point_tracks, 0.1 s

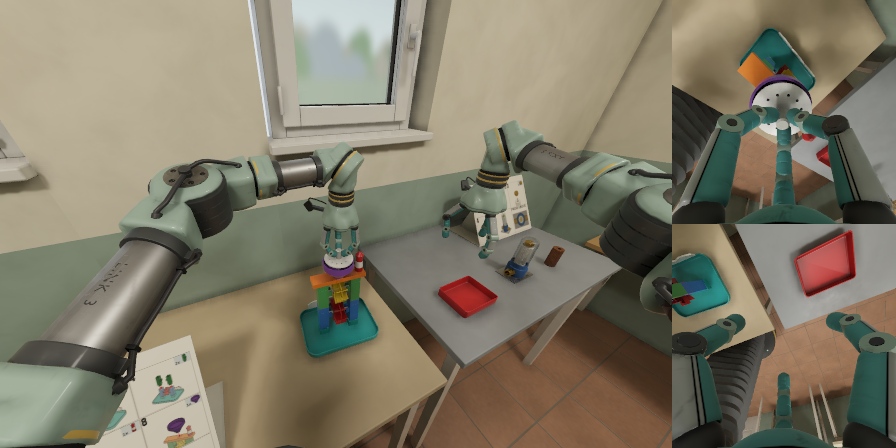R 350 39 586, 0 86 50, 88 24 -41, 102, tips 0 -56 147, 52 30 147, -52 30 147. L 8 71 607, -2 83 56, -8 -56 83, 11, tips 0 12 146, 13 -7 146, -12 -7 146. Base. Head 7 30. Camera 686, 0 -87 -50
0: (484.4, 195.3, 0.526)
1: (443.7, 231.7, 0.611)
2: (496.1, 244.3, 0.561)
3: (0.000, -0.056, 0.147)
4: (0.052, 0.030, 0.147)
5: (-0.052, 0.030, 0.147)
10: (339.6, 211.2, 0.541)
11: (337.5, 245.6, 0.620)
12: (338.6, 253.1, 0.595)
13: (0.000, 0.012, 0.146)
14: (0.013, -0.007, 0.146)
15: (-0.012, -0.007, 0.146)
base: (0.000, 0.000, 0.000)
head: (0.126, 0.518)

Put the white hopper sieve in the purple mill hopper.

0: (484.2, 195.2, 0.526)
1: (443.5, 231.7, 0.611)
2: (496.1, 244.3, 0.561)
3: (0.000, -0.057, 0.147)
10: (338.9, 213.5, 0.544)
11: (337.1, 248.8, 0.619)
12: (337.7, 253.7, 0.602)
13: (0.000, 0.007, 0.144)
14: (0.006, -0.004, 0.142)
15: (-0.005, -0.003, 0.143)
head: (0.129, 0.518)
